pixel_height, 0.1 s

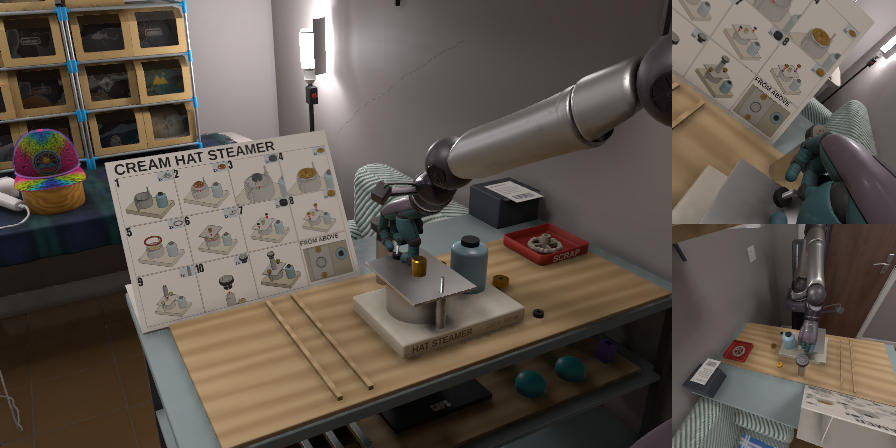R 96 485 958, -1 100 3, -43 -3 90, 20, tips 17 22 106, 17 69 108, 6 44 72, -10 41 63, -22 40 57. Base. Camera 586, -1 40 92, 100 2 0

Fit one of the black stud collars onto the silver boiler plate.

R406237141500507500501t500499500i500500500m500500502r500500501l500501501 B500500500
